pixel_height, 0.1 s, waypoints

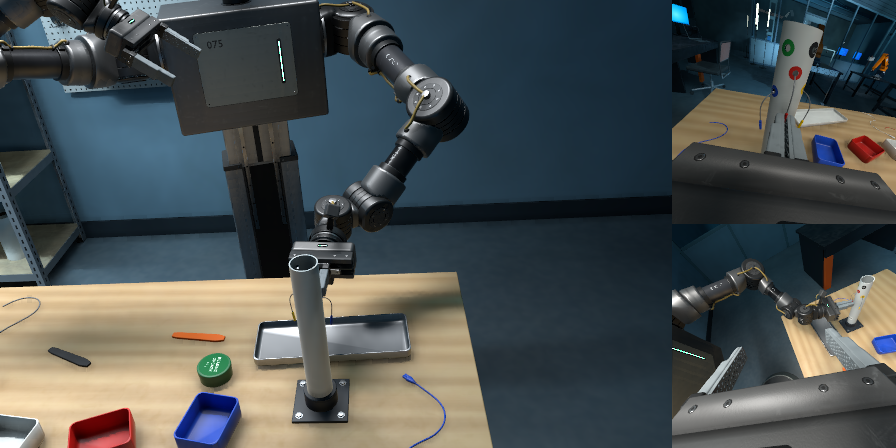R -308 294 1077, 81 57 -11, -21 11 -97, 110. L -87 612 766, -16 14 -98, -99 0 17, 2. Camera 808, -4 52 85, 100 8 0

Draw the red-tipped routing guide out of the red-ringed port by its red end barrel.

R180063514 L312299196501500501498
